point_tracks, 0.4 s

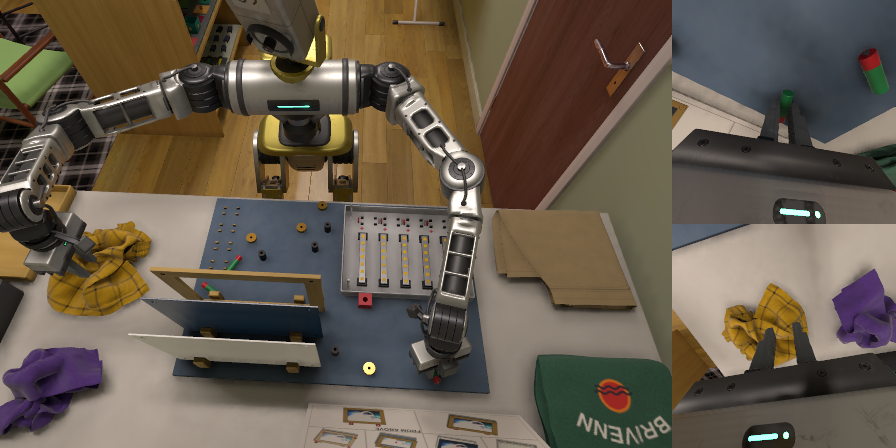R -515 85 809, 1 52 86, -6 86 -51, 24. L 214 319 856, 7 68 73, 95 -27 16, 13. Base. Camera 1726, 0 -52 -86
0: (47.8, 235.9, 0.706)
1: (88.9, 254.7, 0.821)
2: (80.6, 274.3, 0.798)
10: (440.1, 344.4, 0.769)
11: (439.9, 367.0, 0.859)
12: (426.2, 372.0, 0.854)
base: (0.000, 0.000, 0.000)

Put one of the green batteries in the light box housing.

10: (440.7, 340.4, 0.760)
11: (438.0, 364.3, 0.849)
12: (429.4, 367.4, 0.846)
